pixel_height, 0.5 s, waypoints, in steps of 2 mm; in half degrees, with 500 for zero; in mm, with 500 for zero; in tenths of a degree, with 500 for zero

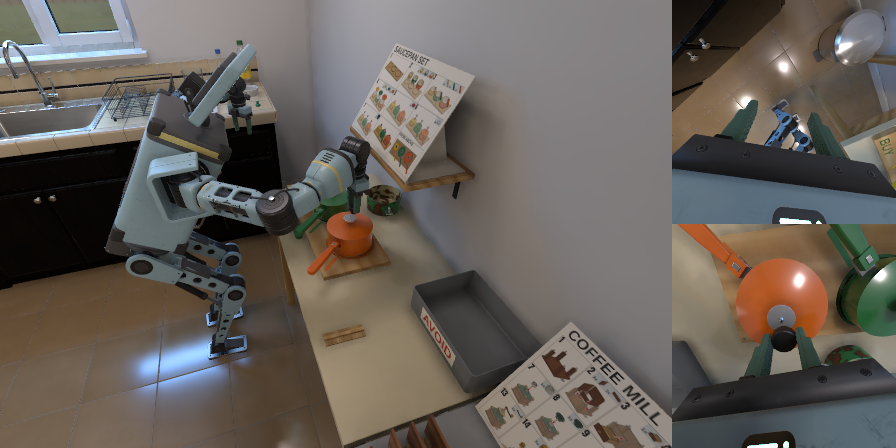R 54 668 950, 0 100 0, -42 0 91, 32. L -460 667 1608, -1 100 0, 86 1 -50, 70. Base. Camera 1602, -1 62 79, 100 1 0

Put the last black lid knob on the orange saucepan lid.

R349211459500500500468 L242129467 B500500500
